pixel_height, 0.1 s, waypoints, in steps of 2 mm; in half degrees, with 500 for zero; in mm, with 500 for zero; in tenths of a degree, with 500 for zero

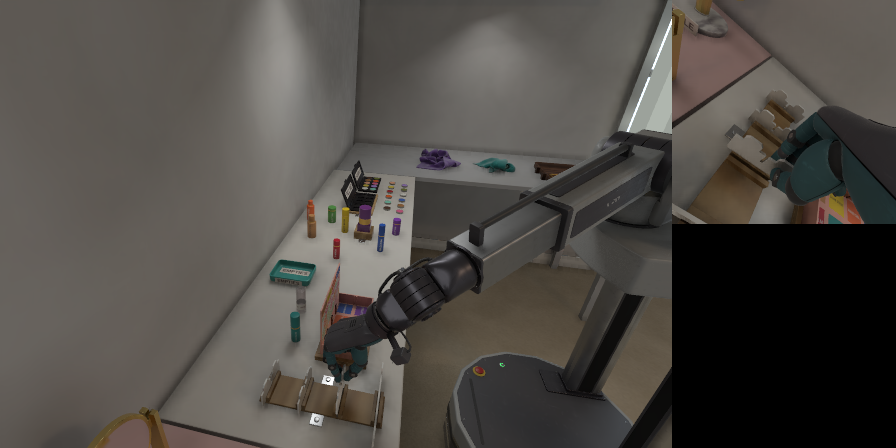R 26 556 460, -1 100 0, -98 -1 22, 0, tips 15 40 122, 24 54 121, 7 55 122, -8 29 71, -16 31 62. Base. Camera 1391, 1 46 89, 100 -2 0

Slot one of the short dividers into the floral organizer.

R342371419500503500500t501509496i499495498m499495498r500499495l501499498 B500500500
